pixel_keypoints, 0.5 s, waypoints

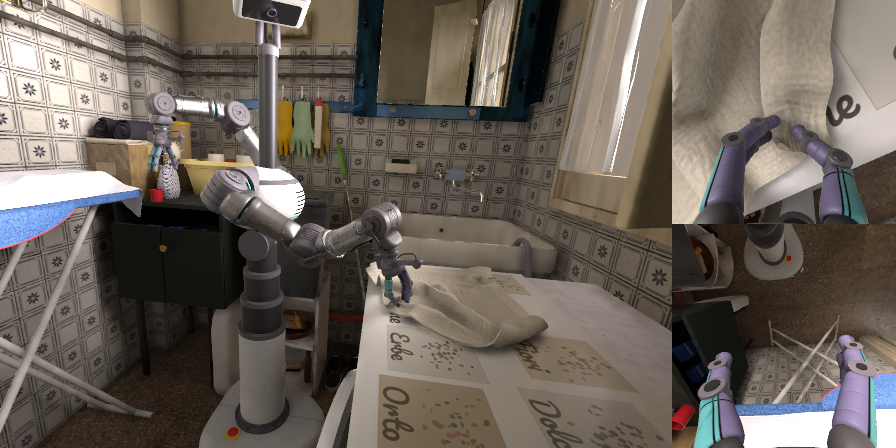R -493 -163 910, -5 97 23, -15 22 -96, 83, tips 0 -50 96, 8 49 97, -8 49 97. L 134 156 653, 26 95 16, -73 30 -61, 12, tips 0 12 96, 8 -9 97, -8 -14 98. Camera 316, 5 -97 -23

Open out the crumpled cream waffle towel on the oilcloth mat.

R326349500 L549533478560615503565608491t500489500i500510499m500507499
